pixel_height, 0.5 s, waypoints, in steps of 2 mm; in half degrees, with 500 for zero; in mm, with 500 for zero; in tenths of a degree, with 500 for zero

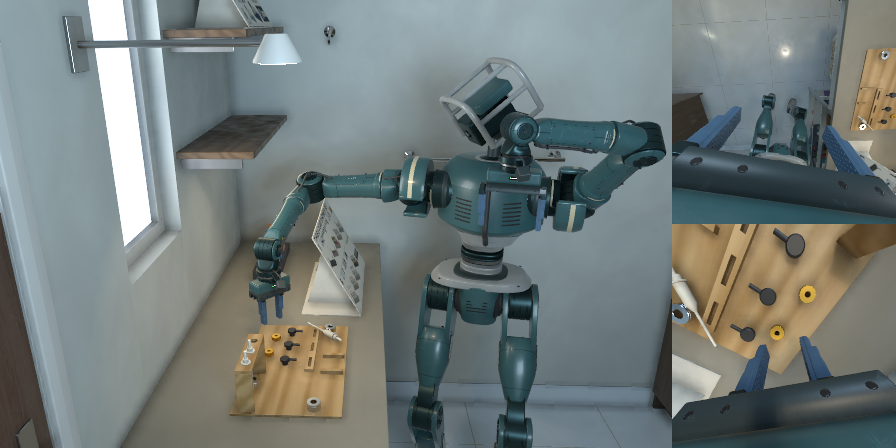R -194 791 1432, 0 100 0, -75 0 -66, 42. L 381 422 1183, 0 100 0, -95 0 33, 110. Base. Camera 1683, 0 34 94, 100 1 0

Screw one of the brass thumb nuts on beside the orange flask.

R271315446 L509221630 B573521500
